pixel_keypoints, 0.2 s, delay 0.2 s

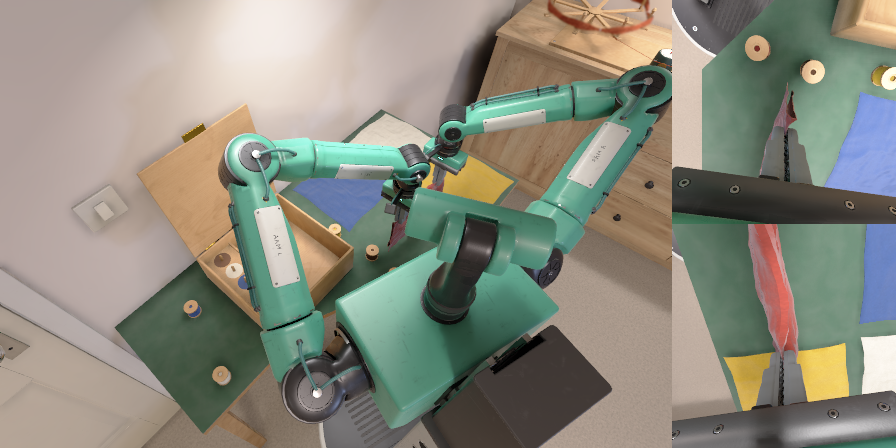R 297 -128 1122, 3 58 81, -76 -51 39, 2. L 174 -16 1045, 2 57 82, -76 -53 39, 2. Base. Camera 1019, -2 -58 -82

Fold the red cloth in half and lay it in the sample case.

R608386498602433499598429496 L568445497 B500500500
